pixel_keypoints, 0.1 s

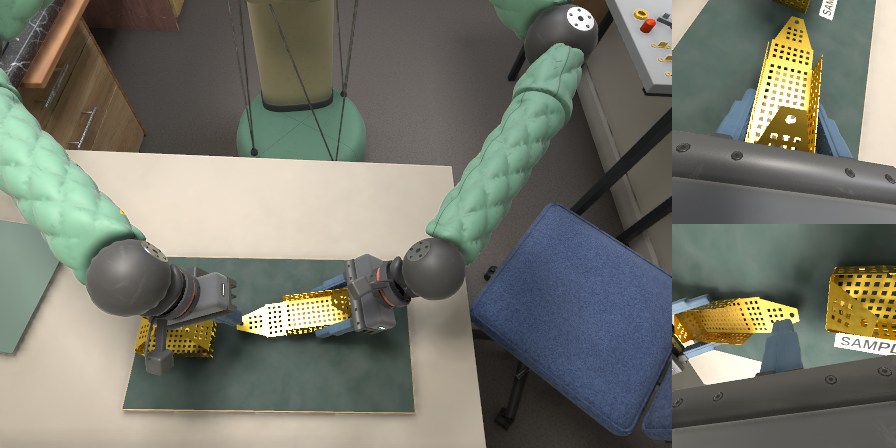R -162 146 660, 36 41 84, -92 29 26, 0. L -23 146 699, -78 39 49, -14 -87 48, 58. Camera 723, 3 -48 -88

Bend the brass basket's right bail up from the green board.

R347610506412633498382645512 L545595501482598499488662503
